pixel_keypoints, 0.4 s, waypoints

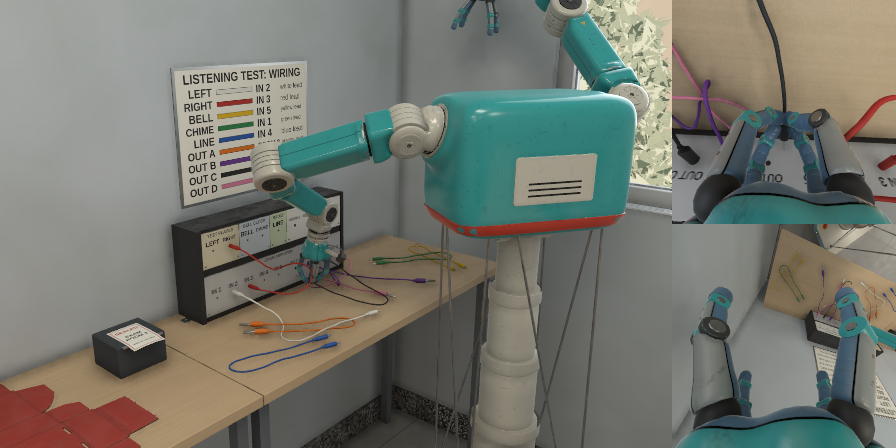R 403 -567 1868, -12 91 39, -91 5 -40, 126, tips 0 -73 123, 72 0 123, 0 72 123, -72 0 123. L -67 156 1820, -14 90 40, 11 42 -90, 7, tips 0 7 120, 7 0 121, 0 -13 123, -15 0 123. Base. Camera 1485, -1 -96 -29

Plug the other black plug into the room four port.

R646144500m500500500 L481519499476579501476574497t500485490i477500483m500529479r529500479 B500500500
